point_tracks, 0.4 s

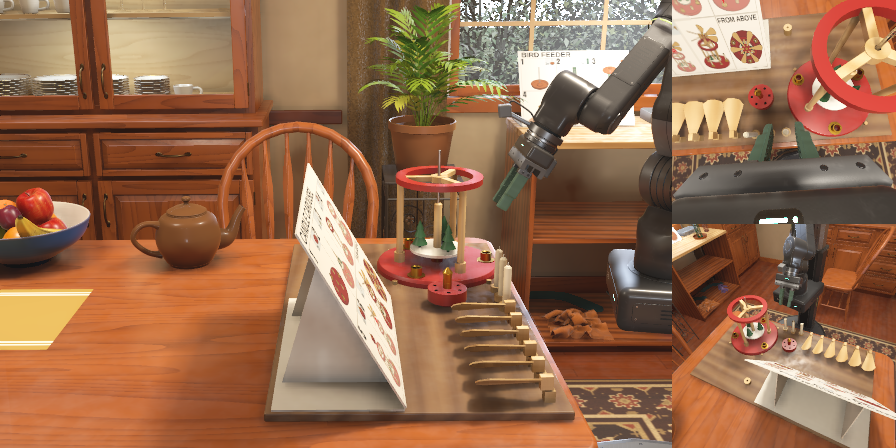R 311 -44 1571, -49 83 26, 0 -30 96, 30. Base. Camera 1382, -1 -96 -29
0: (536.8, 144.2, 1.539)
1: (504.0, 202.9, 1.547)
2: (499.0, 195.7, 1.595)
base: (0.000, 0.000, 0.000)

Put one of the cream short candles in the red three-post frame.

0: (534.9, 168.1, 1.553)
1: (502.3, 226.2, 1.560)
2: (497.4, 218.3, 1.608)
